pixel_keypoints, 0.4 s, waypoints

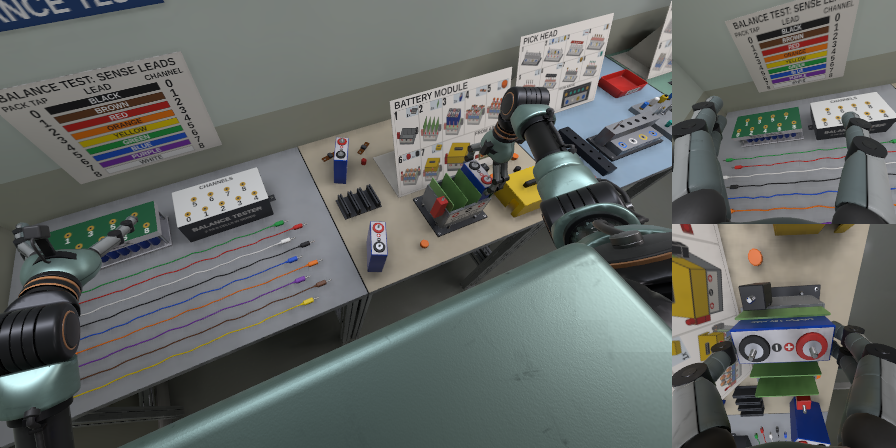R 405 -138 845, 0 52 86, 38 79 -48, 93, tips 0 -57 145, 12 54 146, -12 54 147. L -446 8 522, -40 -53 75, 91 -15 38, 126, tips 0 75 145, 12 -74 147, -12 -74 147. Base. Camera 800, 0 -51 -86

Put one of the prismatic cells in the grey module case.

R657388522627415515649452525t500539495i500467497m500468498 L225573498294497498190517498 B500500500
